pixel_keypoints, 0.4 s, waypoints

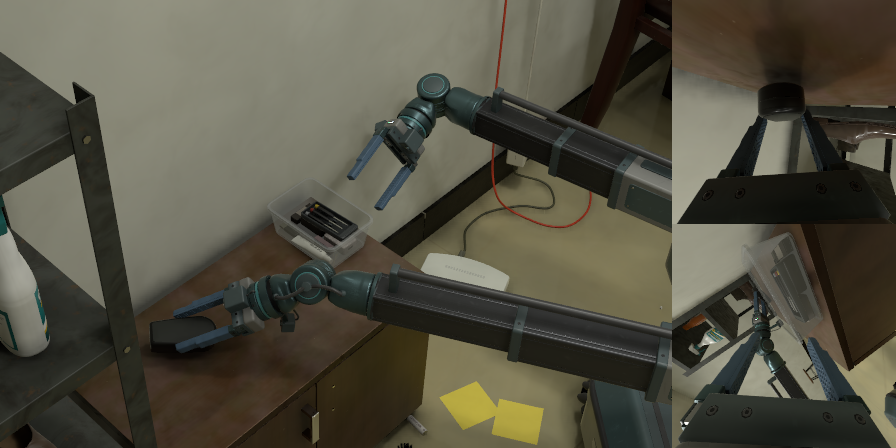R 58 -64 1993, -54 75 -38, 62 66 43, 70. L -250 173 1798, -90 34 27, 15 82 -55, 51. Camera 1817, 1 -72 -69

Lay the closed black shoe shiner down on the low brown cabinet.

R566380504514429509543477510 L406620505347687502344646504
